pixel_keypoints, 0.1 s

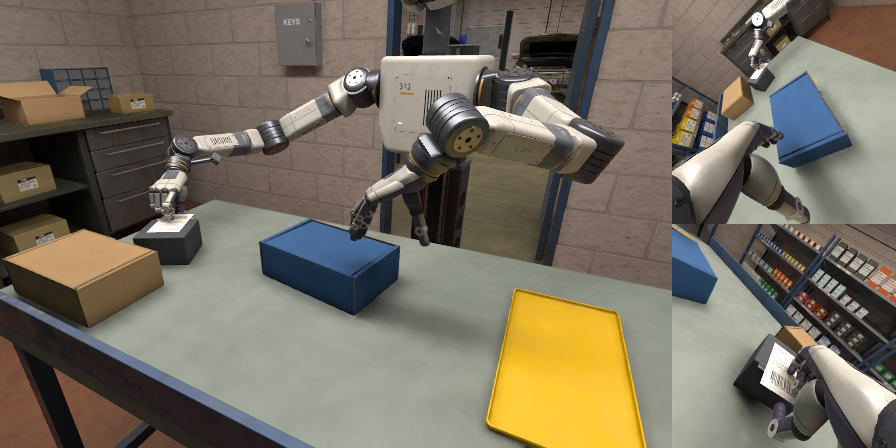R -414 -6 999, 2 100 6, 2 6 -100, 27, tips 16 18 106, 16 77 107, 6 44 75, -10 40 66, -21 39 60. L 99 20 688, 5 93 37, 88 13 -45, 96, tips 15 12 123, 21 -106 124, 4 -106 125, -13 -107 122, -28 -104 102. Base. Camera 450, -1 -92 -40

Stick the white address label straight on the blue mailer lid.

R338425500343494496338496504t500502500i500498500m500500500r500500500l500500500 L554417500t500500499i500500500m500500500r500500500l500500500 B500500500
